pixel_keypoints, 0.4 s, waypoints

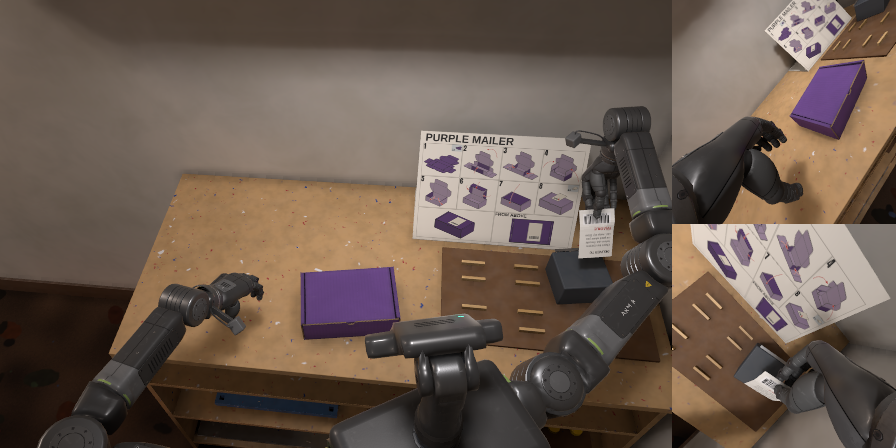R 592 -26 1279, 6 99 14, 1 -14 99, 0, tips 15 40 123, 21 50 125, 4 51 124, -13 47 122, -27 49 109. L -197 189 1236, 9 57 82, -50 74 -46, 66, tips 15 -7 125, 21 -87 125, 4 -87 126, -12 -88 122, -27 -89 109. Base. Camera 1241, -5 -63 -77

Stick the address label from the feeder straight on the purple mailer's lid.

R757403500758482500754481500t501509496i499494498m500497499r500501500l500501500 L397587500398652498422601501t500500500i500500500m500500500r500500500l500501500 B490538438
